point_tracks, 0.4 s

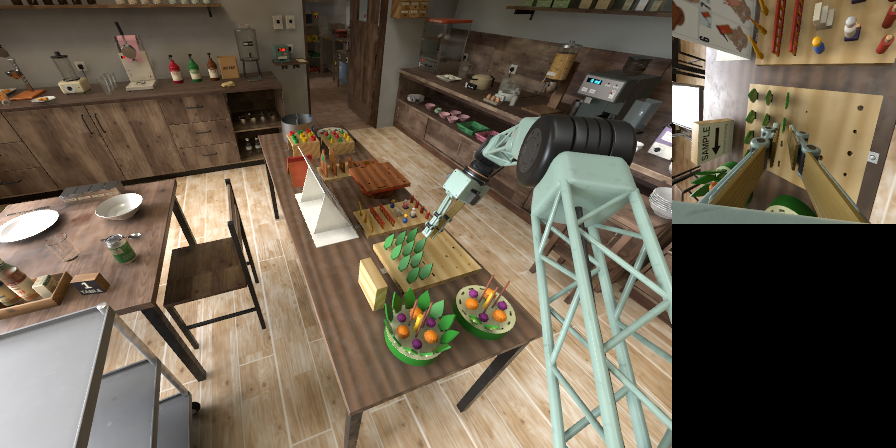R 362 29 1044, -45 77 45, 83 17 53, 17. Base. Camera 788, 0 -77 -64
0: (450.1, 205.2, 0.990)
1: (426.9, 229.7, 1.034)
2: (433.2, 231.3, 1.054)
base: (0.000, 0.000, 0.000)

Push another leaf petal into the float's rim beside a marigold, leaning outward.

0: (444.0, 212.8, 1.005)
1: (422.2, 236.8, 1.052)
2: (426.8, 237.8, 1.066)
